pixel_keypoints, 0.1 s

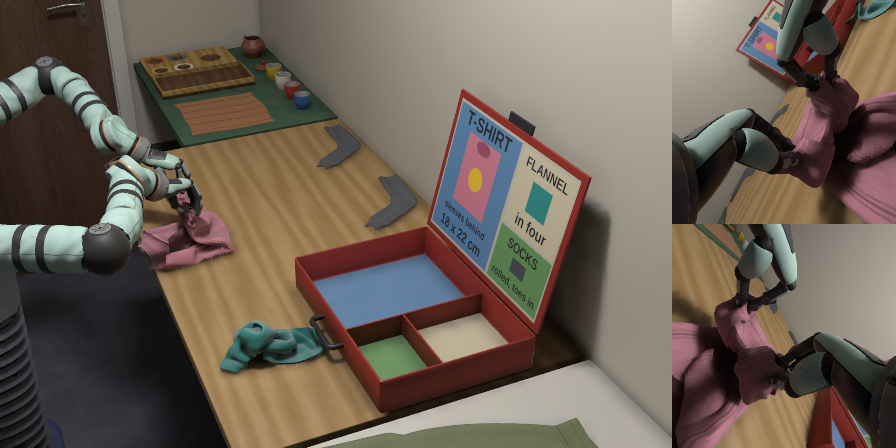R -324 -27 1988, 31 75 58, 62 -62 48, 0, tips 15 34 103, 18 48 105, 4 43 106. L -363 -83 2078, 31 75 58, -95 22 23, 0, tips 13 -29 105, 18 -41 105, 4 -42 106. Base. Camera 1882, -2 -86 -51

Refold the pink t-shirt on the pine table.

R335419501353486501359477501t503533479i498477488m501485491 L324386501342448501350445501t506459475i496526484m500515492 B489500500
